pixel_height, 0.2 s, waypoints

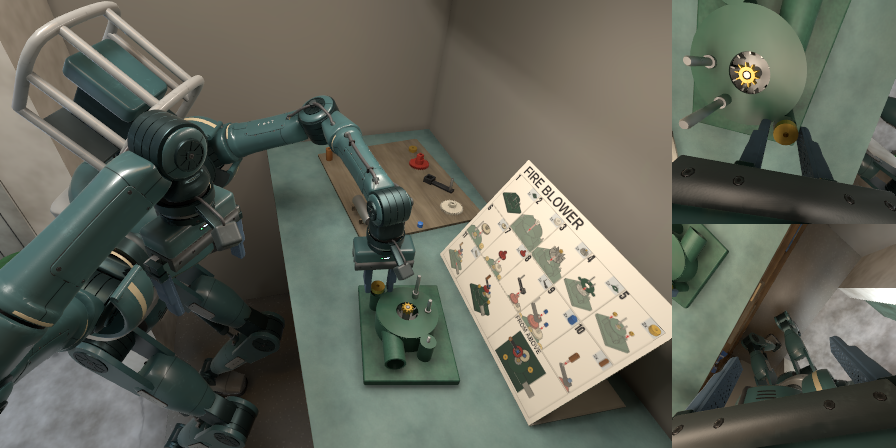R -175 430 372, -1 100 0, -52 0 -86, 110. L 92 646 535, -1 100 0, -100 -1 -7, 35. Base. Camera 733, 0 67 75, 100 -1 0

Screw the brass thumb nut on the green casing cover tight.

R207275303 L378284087500499500500 B500500500
